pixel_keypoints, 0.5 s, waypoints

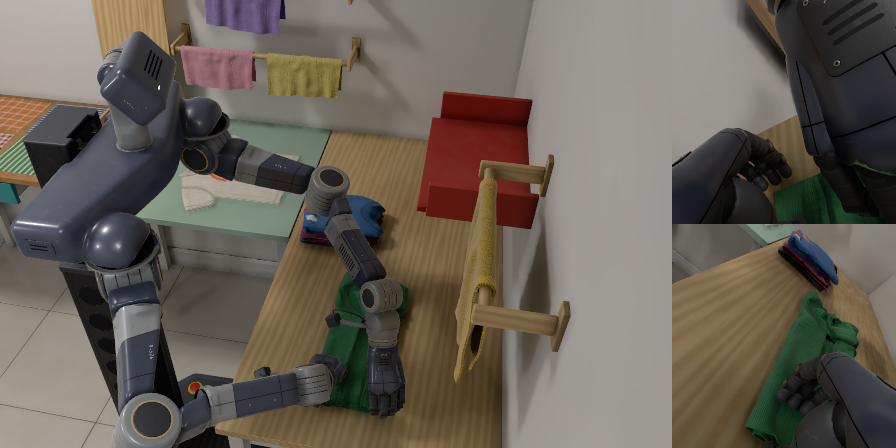R -36 362 1357, 2 72 69, 20 -68 70, 41, tips 15 19 125, 21 75 125, 4 75 125, -13 74 122, -28 77 109. L 85 375 1341, 0 72 69, -6 -69 72, 40, tips 15 -19 124, 21 -74 125, 4 -75 126, -12 -75 121, -27 -77 109. Base. Camera 1982, 0 -77 -64

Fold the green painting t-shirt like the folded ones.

R480705506480770506486733506t500500500i500500500m500500501r500500500l500500500 L541718506537745507540785504t500501499i500500500m500500500
